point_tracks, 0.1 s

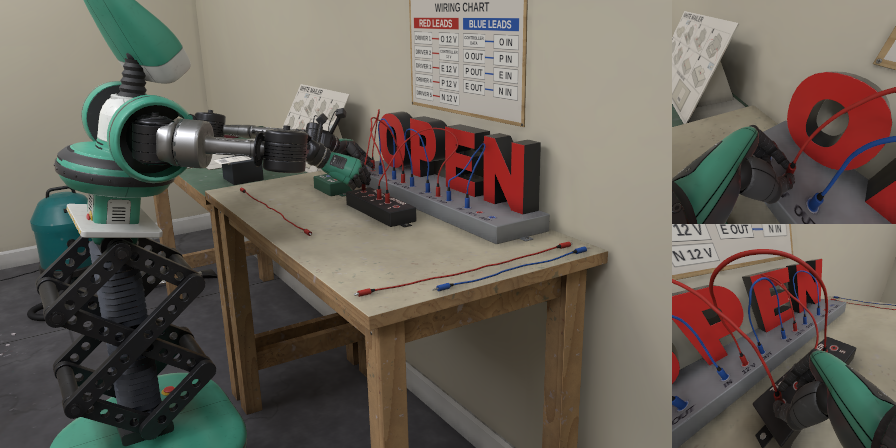R 74 -119 1978, 43 48 77, 83 14 -54, 6, tips 13 32 124, 16 60 125, 7 45 63, -10 43 56, -22 41 51. L 105 -190 2194, 80 59 14, -8 33 -94, 0, tips 14 -36 124, 16 -57 126, 7 -44 64, -10 -42 57, -21 -41 52. Base. Camera 578, -6 -95 -31
0: (343.4, 156.8, 1.885)
1: (357.4, 179.9, 1.985)
2: (365.2, 180.8, 1.971)
3: (0.013, 0.032, 0.124)
4: (0.016, 0.060, 0.125)
5: (0.007, 0.045, 0.063)
6: (-0.010, 0.043, 0.056)
7: (-0.022, 0.041, 0.051)
10: (338.1, 138.5, 2.178)
11: (368.8, 162.6, 2.185)
12: (369.0, 161.0, 2.204)
13: (0.014, -0.036, 0.124)
14: (0.016, -0.057, 0.126)
15: (0.007, -0.044, 0.064)
16: (-0.010, -0.042, 0.057)
17: (-0.021, -0.041, 0.052)
base: (0.000, 0.000, 0.000)

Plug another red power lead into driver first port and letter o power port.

0: (343.0, 154.2, 1.884)
1: (357.1, 177.1, 1.984)
2: (365.5, 178.1, 1.969)
3: (0.014, 0.031, 0.124)
4: (0.015, 0.062, 0.125)
5: (0.007, 0.044, 0.068)
6: (-0.010, 0.041, 0.059)
7: (-0.022, 0.041, 0.053)
10: (338.2, 138.7, 2.178)
11: (368.9, 162.8, 2.185)
12: (369.1, 161.2, 2.204)
13: (0.015, -0.043, 0.122)
14: (0.017, -0.051, 0.124)
15: (0.007, -0.044, 0.065)
